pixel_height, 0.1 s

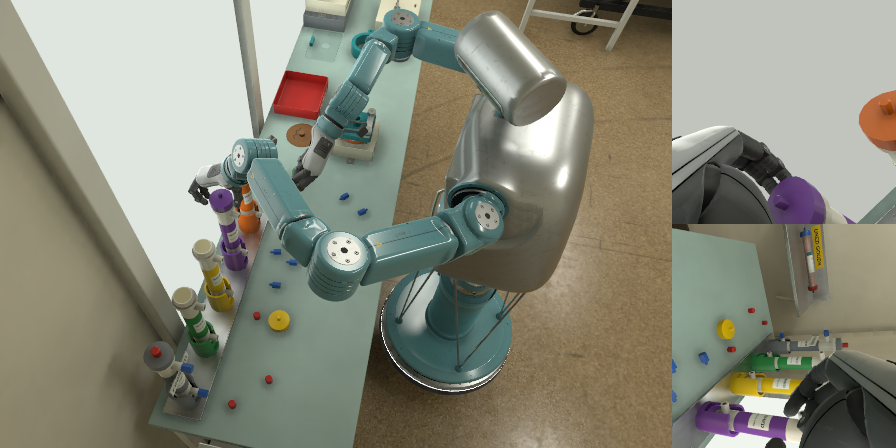R -72 996 793, -61 79 9, -16 -1 -99, 14, tips 18 27 107, 17 67 107, 6 44 74. L -231 970 704, 0 100 0, 97 0 -23, 56, tips 15 -11 124, 21 -82 125, 3 -82 125. Base. Camera 1254, 2 83 55, 100 -3 0

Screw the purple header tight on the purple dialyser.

R293175259500500500501t500500500i500499500m500500500 L219198285500449500499t500499500i500500500m501499500 B500500500
